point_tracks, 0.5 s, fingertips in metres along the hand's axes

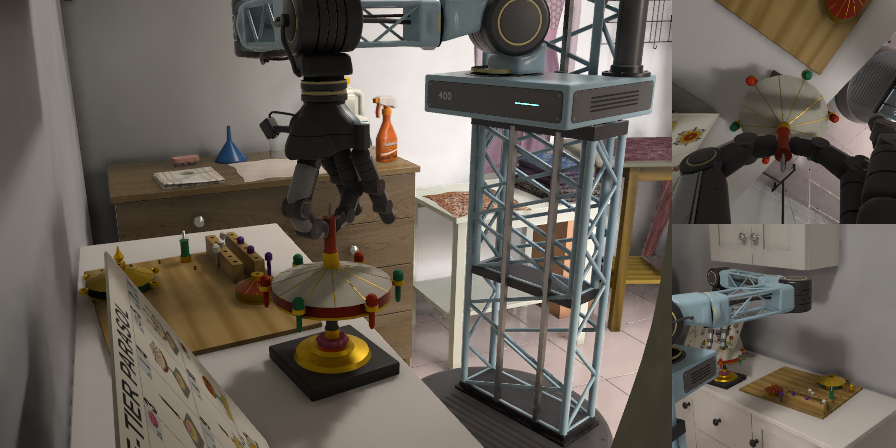R -11 11 896, 2 96 29, 57 -25 78, 11, tips 0 -19 157, 30 113 166, 0 15 158, -30 109 169. Base. Camera 1283, -2 -95 -30
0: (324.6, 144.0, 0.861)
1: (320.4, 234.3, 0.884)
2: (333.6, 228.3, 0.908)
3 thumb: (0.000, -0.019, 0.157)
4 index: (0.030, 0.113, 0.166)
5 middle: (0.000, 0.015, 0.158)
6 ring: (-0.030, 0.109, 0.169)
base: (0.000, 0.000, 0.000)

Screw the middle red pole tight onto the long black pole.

0: (325.2, 145.2, 0.858)
1: (320.6, 233.1, 0.892)
2: (335.2, 232.1, 0.895)
3 thumb: (0.000, -0.013, 0.155)
4 index: (0.030, 0.097, 0.175)
5 middle: (0.000, 0.005, 0.154)
6 ring: (-0.030, 0.108, 0.170)
